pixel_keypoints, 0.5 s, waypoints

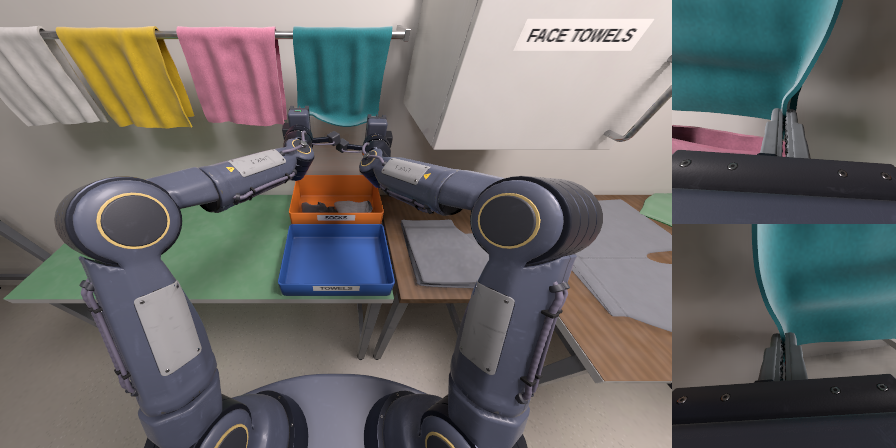R 106 -300 657, 4 -77 63, 1 -63 -78, 3. L -89 -309 638, 0 -76 65, 0 65 76, 3. Base. Head 0 45. Camera 622, 0 -70 -71

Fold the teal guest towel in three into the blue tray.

R540369463534341466535334476 L463369500468345505468329495 B500500500
